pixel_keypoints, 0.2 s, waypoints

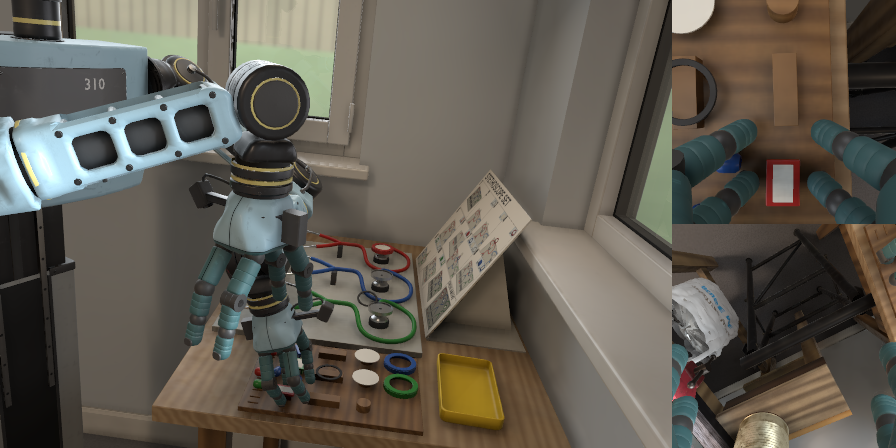R -85 94 580, -9 95 31, 54 -21 81, 112, tips 19 -66 131, 19 66 131, -19 66 131, -19 -66 131. L -62 247 849, 25 93 26, -13 29 -95, 32, tips 19 24 131, 19 -24 131, -19 -24 131, -19 24 131. Base. Camera 522, 9 -95 -31

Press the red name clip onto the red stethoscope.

R424469501 L437636501455756501462727501t500500500i500500500m500500500r500500500 B500500500
